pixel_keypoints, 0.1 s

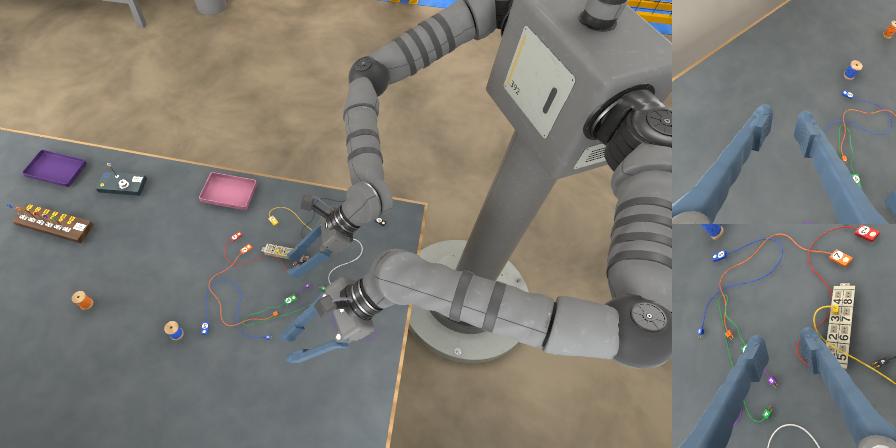R -94 93 1091, -66 58 49, -8 -70 71, 36. L -77 222 849, -72 56 42, -32 -79 52, 25. Camera 1016, -2 -55 -84

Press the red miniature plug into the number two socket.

R493519510461574509460547509
